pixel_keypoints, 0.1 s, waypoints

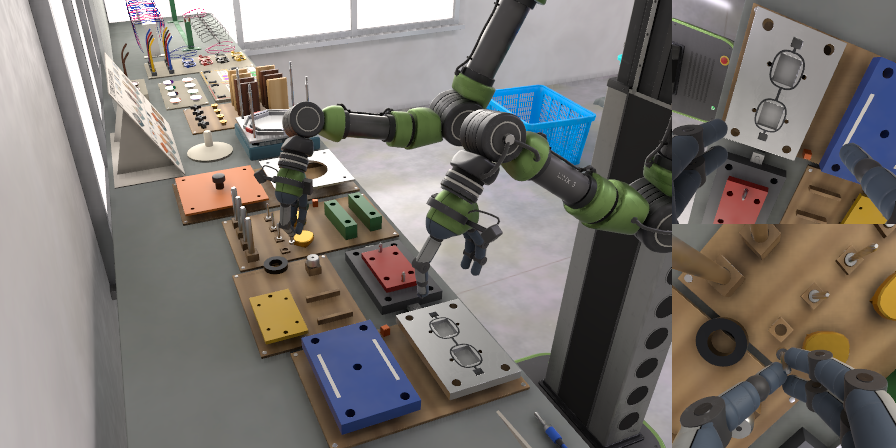R -94 10 1277, -1 80 59, 34 -56 76, 0, tips 0 -6 145, 12 9 147, -12 5 146. L 181 83 950, 4 85 52, -82 33 -47, 88, tips 0 53 146, 12 -52 147, -12 -52 147. Base. Camera 737, -3 -85 -52

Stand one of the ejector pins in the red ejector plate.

R490440469488516470492508470t500504498i500494498m500500500 L615480500584595499635557501t500500500i500500500m500500500 B500500500
